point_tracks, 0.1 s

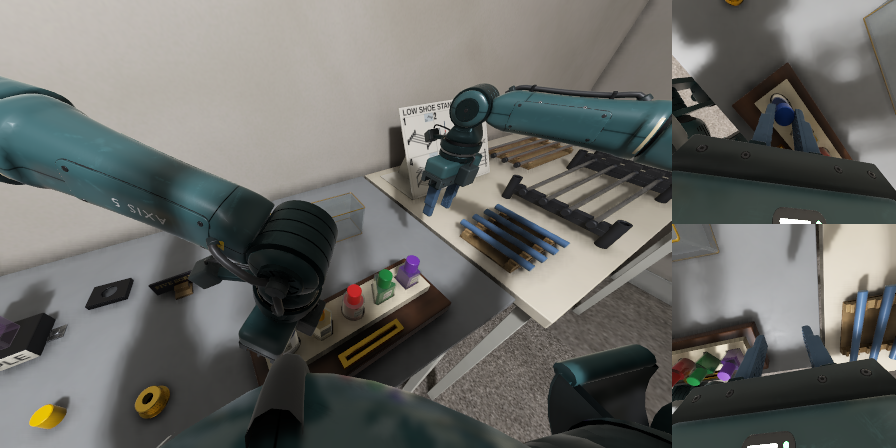R 234 -41 515, 0 76 65, 86 -33 38, 50. L -84 158 333, -24 67 70, 32 -63 71, 25. Base. Camera 461, 0 -75 -66
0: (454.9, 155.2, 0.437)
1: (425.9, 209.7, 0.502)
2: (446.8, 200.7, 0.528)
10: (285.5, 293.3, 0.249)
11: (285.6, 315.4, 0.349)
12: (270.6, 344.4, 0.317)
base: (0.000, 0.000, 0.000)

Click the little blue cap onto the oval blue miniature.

0: (454.7, 155.4, 0.437)
1: (425.8, 209.9, 0.502)
2: (446.8, 200.8, 0.529)
10: (286.0, 295.7, 0.252)
11: (282.3, 324.3, 0.344)
12: (275.6, 337.3, 0.329)
